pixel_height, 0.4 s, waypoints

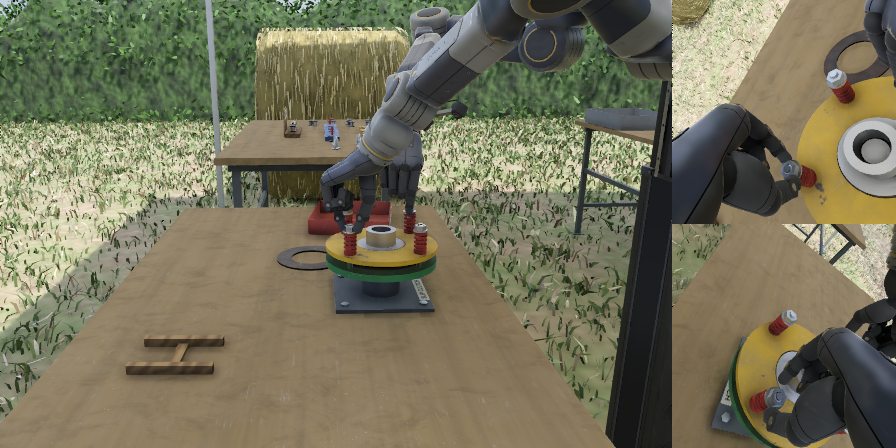R 137 271 1051, 0 100 0, -16 0 -99, 15, tips 15 25 124, 15 68 125, 7 43 74, -10 40 66, -22 39 59. L 23 272 930, 0 100 0, 83 0 -55, 4, tips 15 -34 124, 16 -62 125, 6 -44 69, -10 -41 61, -21 -41 55. Base. Camera 424, 0 28 96, 100 1 0

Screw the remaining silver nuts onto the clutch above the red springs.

R409204154500465500499t500500500i500500500m500500499r500500500l501500499 L349224151500535500496t501488496i502515495m500499496r500499497l500500498 B500500500
